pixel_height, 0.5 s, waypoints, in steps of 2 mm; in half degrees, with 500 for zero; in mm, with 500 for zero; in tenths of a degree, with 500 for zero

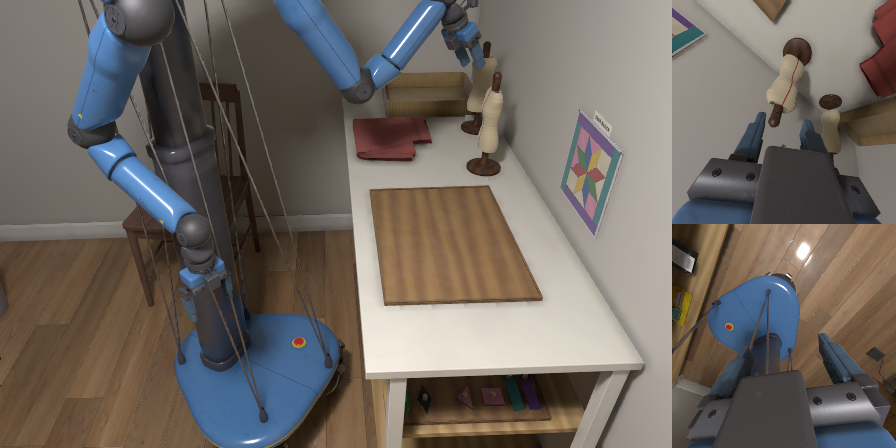R -332 912 946, 0 100 0, -70 0 -71, 94. L 377 518 1504, 47 87 16, -53 14 83, 50. Base. Camera 1683, -1 58 81, 100 3 0

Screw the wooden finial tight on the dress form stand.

done
